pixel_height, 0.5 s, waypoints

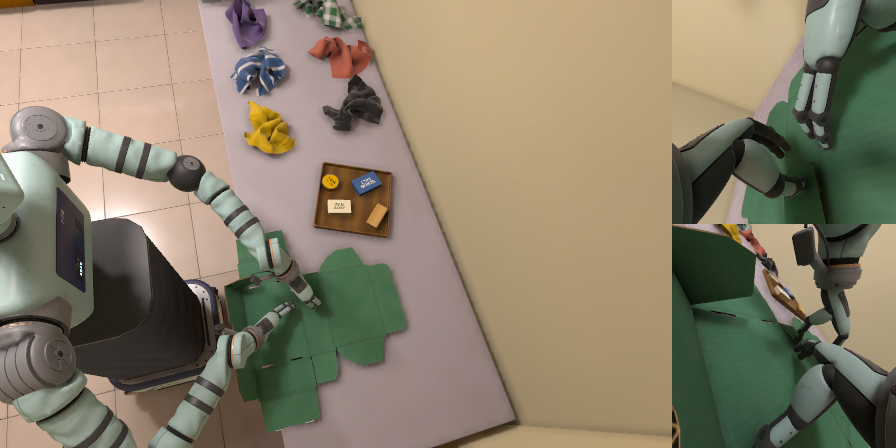R -58 1174 220, 13 98 13, 71 -18 68, 81, tips 13 -32 88, 18 110 90, 3 108 92. L 40 1143 289, 30 95 7, -67 15 73, 36, tips 12 -15 105, 18 -64 105, 4 -63 105. Base. Camera 1180, 9 91 41, 99 -10 0

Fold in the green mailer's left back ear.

R273323000502500498500t501502503i500500500m500502499 L301279106485503504499t501498500i500500500m500500500 B500500500
